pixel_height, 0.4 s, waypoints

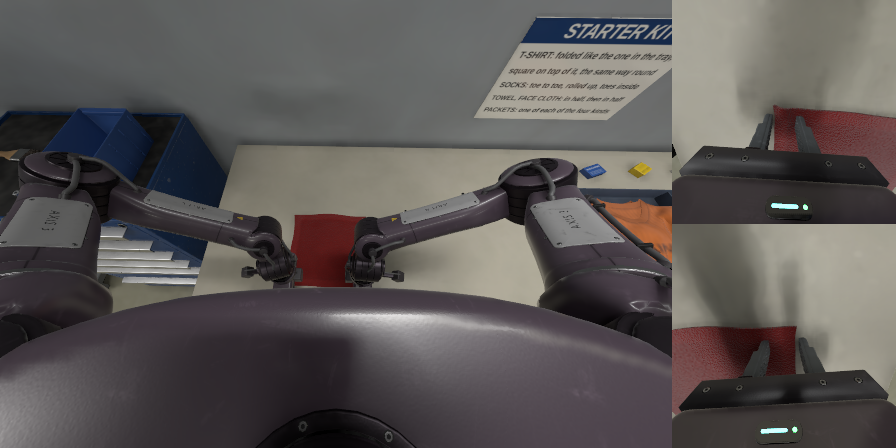R 71 701 151, 0 100 4, -3 4 -100, 42. L -136 701 157, 0 100 4, 3 -4 100, 32. Base. Head 0 63. Camera 716, 0 89 45, 100 0 0

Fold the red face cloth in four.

R358279013499500500477 L291278013500500500486 B500500500 E500500
